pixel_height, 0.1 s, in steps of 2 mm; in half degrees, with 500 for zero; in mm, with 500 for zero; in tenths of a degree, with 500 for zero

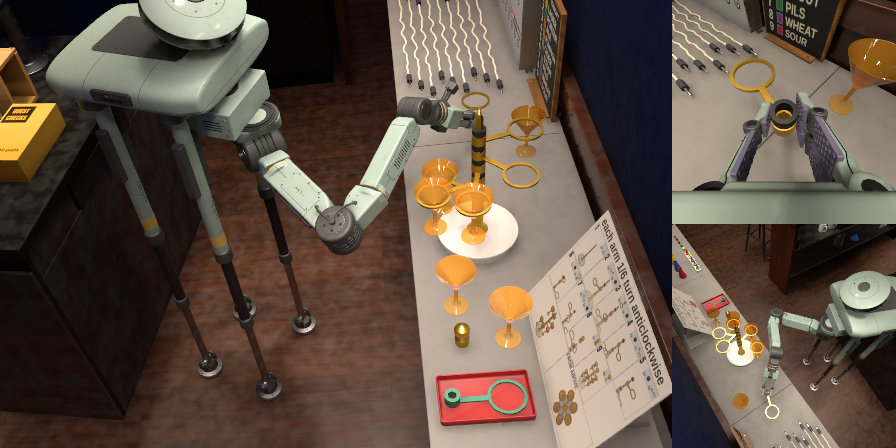R 210 1241 1623, 61 56 56, 68 0 -74, 29. Base. Camera 2209, -9 70 71, 99 12 0

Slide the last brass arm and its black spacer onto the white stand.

R468105508501499499471
